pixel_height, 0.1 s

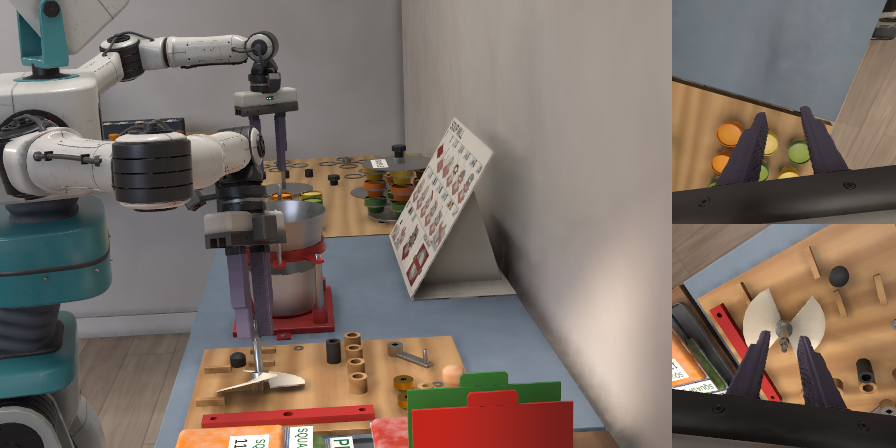R -136 478 1242, 5 95 -30, 53 23 82, 34. L -160 393 1993, 1 100 0, -89 1 -45, 40. Base. Camera 571, -1 26 97, 100 4 0

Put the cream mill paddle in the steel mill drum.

R256342074500500500500 L270166178 B500500500
